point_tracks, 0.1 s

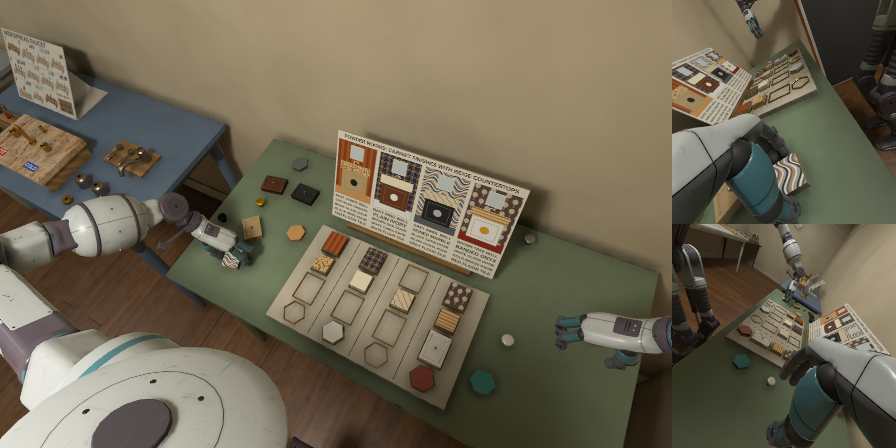R 528 265 873, 13 53 84, -83 -41 39, 70, tips 22 12 153, 34 103 155, 9 103 154. L -328 105 1314, 12 52 84, -97 -10 21, 70, tips 21 -13 153, 34 -103 154, 9 -104 154. Base. Camera 1143, -13 -52 -84
0: (611.0, 331.6, 0.772)
1: (610.1, 361.1, 0.855)
2: (564.3, 338.4, 0.890)
3: (0.022, 0.012, 0.153)
4: (0.034, 0.103, 0.155)
5: (0.009, 0.103, 0.154)
10: (217.1, 237.5, 1.213)
11: (217.9, 254.4, 1.324)
12: (244.2, 257.8, 1.305)
13: (0.021, -0.013, 0.153)
14: (0.034, -0.103, 0.154)
15: (0.009, -0.104, 0.154)
base: (0.000, 0.000, 0.000)

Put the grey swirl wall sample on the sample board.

0: (611.1, 331.5, 0.772)
1: (610.4, 361.1, 0.855)
2: (564.3, 338.3, 0.890)
4: (0.034, 0.104, 0.155)
10: (216.8, 236.6, 1.210)
11: (220.0, 254.0, 1.319)
12: (241.3, 256.8, 1.304)
13: (0.021, -0.024, 0.153)
14: (0.034, -0.094, 0.154)
15: (0.009, -0.095, 0.154)
